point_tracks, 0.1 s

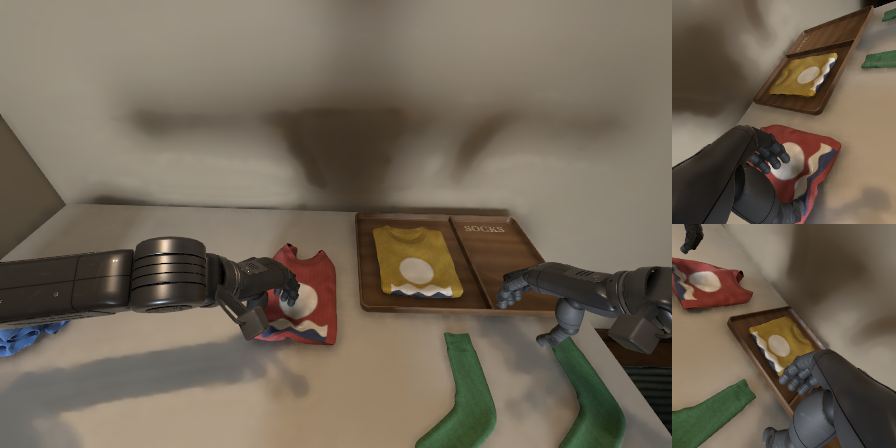R 299 150 455, -7 74 67, -41 -63 66, 55, tips 15 12 124, 21 82 125, 4 82 125, -12 82 122, -28 84 109. L -103 150 495, 2 75 66, -57 55 -61, 46, tips 15 -16 124, 21 -77 125, 4 -78 125, -13 -78 122, -28 -80 109. Base. Head 0 36. Camera 1339, 3 -76 -65
0: (569.7, 269.5, 0.375)
1: (544.3, 338.8, 0.430)
2: (504.6, 298.7, 0.480)
3: (0.015, 0.012, 0.124)
4: (0.021, 0.082, 0.125)
5: (0.004, 0.082, 0.125)
6: (-0.012, 0.082, 0.122)
7: (-0.028, 0.084, 0.109)
10: (262.7, 264.5, 0.416)
11: (261.4, 324.9, 0.475)
12: (288.2, 296.6, 0.516)
13: (0.015, -0.016, 0.124)
14: (0.021, -0.077, 0.125)
15: (0.004, -0.078, 0.125)
16: (-0.013, -0.078, 0.122)
17: (-0.028, -0.080, 0.109)
base: (0.000, 0.000, 0.000)
head: (-0.002, 0.621)

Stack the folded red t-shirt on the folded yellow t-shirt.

0: (538.6, 268.5, 0.382)
1: (514.3, 336.0, 0.438)
2: (479.8, 297.1, 0.486)
4: (0.021, 0.081, 0.125)
5: (0.004, 0.081, 0.125)
7: (-0.028, 0.083, 0.109)
10: (257.6, 266.4, 0.420)
11: (259.0, 326.2, 0.479)
12: (284.5, 296.9, 0.521)
15: (0.004, -0.077, 0.125)
